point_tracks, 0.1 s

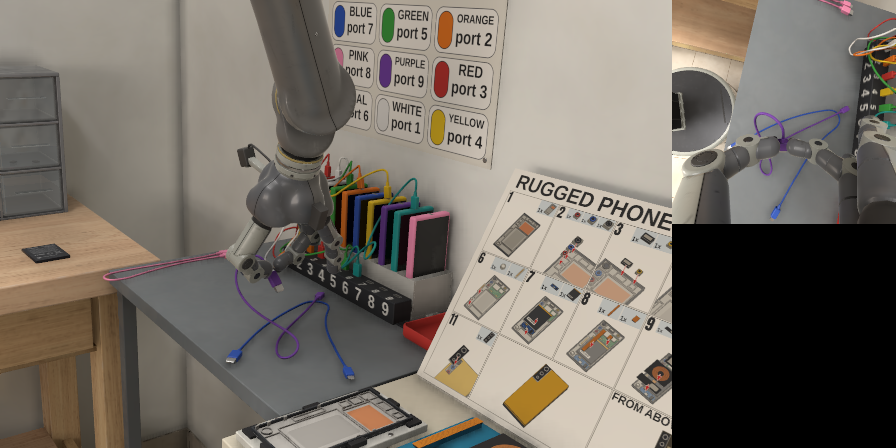R -90 64 1066, -23 78 59, 72 -27 64, 7, tips 0 -17 158, 30 106 172, 0 13 160, -30 95 176. Base. Camera 473, 4 -96 -29
0: (287.3, 201.0, 0.995)
1: (263.5, 271.9, 1.057)
2: (278.5, 265.9, 1.074)
3: (0.000, -0.017, 0.158)
4: (0.030, 0.106, 0.172)
5: (0.000, 0.013, 0.160)
6: (-0.030, 0.095, 0.176)
base: (0.000, 0.000, 0.000)

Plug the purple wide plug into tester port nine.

0: (288.4, 206.4, 0.980)
1: (268.9, 272.6, 1.053)
2: (281.2, 268.6, 1.064)
3: (0.000, -0.005, 0.151)
4: (0.030, 0.108, 0.171)
5: (0.000, -0.004, 0.149)
